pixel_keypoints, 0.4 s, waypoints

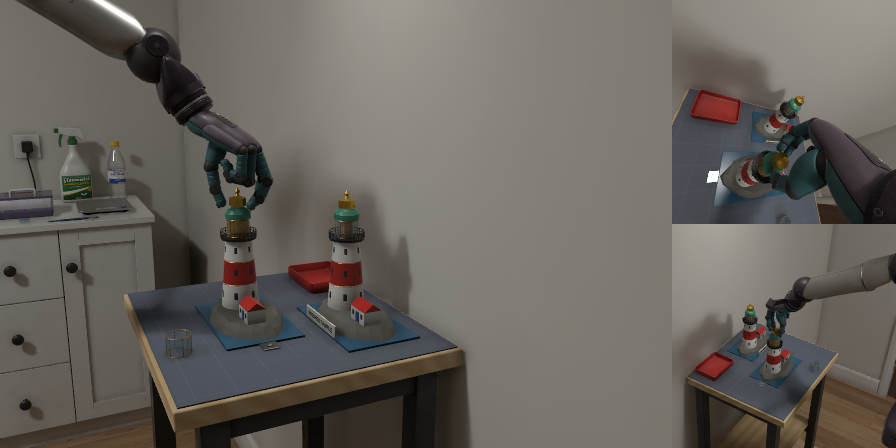R -151 -37 903, -2 97 23, 100 3 -4, 32, tips 15 23 124, 24 70 125, 7 70 126, -10 41 66, -22 39 59. Base. Camera 346, 1 -98 -22

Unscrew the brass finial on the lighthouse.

R400339501394454523409463475t500500500i500501500m500500500r500500500l500500500 B500500500
